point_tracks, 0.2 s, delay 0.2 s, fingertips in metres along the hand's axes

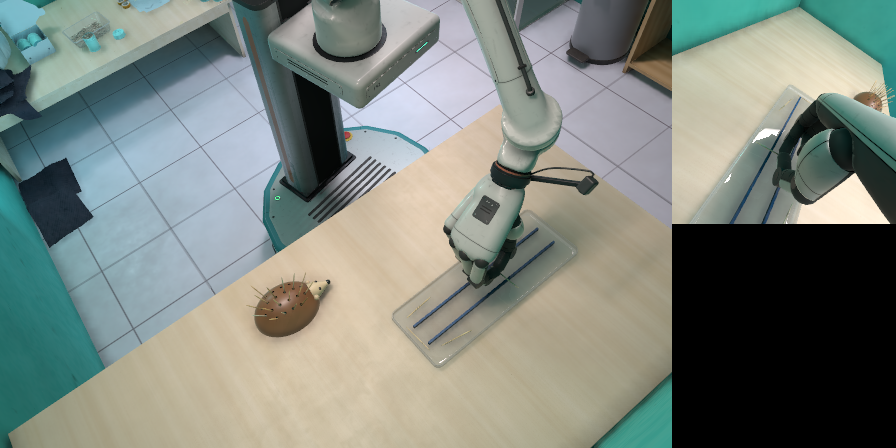R 292 87 1012, 29 56 78, -72 66 -21, 0, tips 24 58 155, 27 73 156, 9 62 98, -14 58 87, -30 57 79. Base. Camera 954, -11 -54 -83
0: (489.7, 235.3, 0.919)
1: (497.7, 266.9, 1.014)
2: (490.5, 274.3, 1.010)
3 thumb: (0.024, 0.058, 0.155)
4 index: (0.027, 0.073, 0.156)
5 middle: (0.009, 0.062, 0.098)
6 ring: (-0.014, 0.058, 0.087)
7 little: (-0.030, 0.057, 0.079)
base: (0.000, 0.000, 0.000)

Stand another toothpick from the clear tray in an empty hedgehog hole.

0: (488.9, 231.0, 0.906)
1: (497.4, 263.1, 1.002)
2: (489.8, 270.4, 0.998)
3 thumb: (0.024, 0.062, 0.153)
4 index: (0.027, 0.070, 0.155)
5 middle: (0.009, 0.062, 0.099)
6 ring: (-0.014, 0.059, 0.087)
7 little: (-0.029, 0.056, 0.080)
